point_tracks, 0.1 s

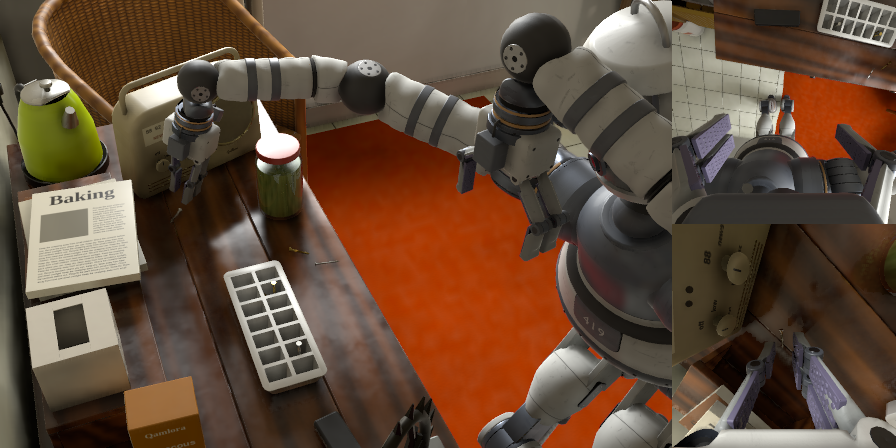R -275 -68 1348, -24 69 69, 87 47 -16, 22. L 197 -5 902, -1 74 67, -52 -58 63, 120. Camera 930, 1 -74 -67
0: (190.2, 134.1, 1.265)
1: (173.1, 179.8, 1.351)
2: (192.6, 190.4, 1.344)
10: (515.3, 137.7, 0.822)
11: (461.7, 187.2, 0.946)
12: (538.2, 253.9, 0.858)

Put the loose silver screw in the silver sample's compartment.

0: (187.2, 140.3, 1.290)
1: (172.2, 184.0, 1.378)
2: (191.8, 193.8, 1.373)
10: (515.1, 137.6, 0.822)
11: (461.7, 187.1, 0.946)
12: (538.1, 253.8, 0.858)
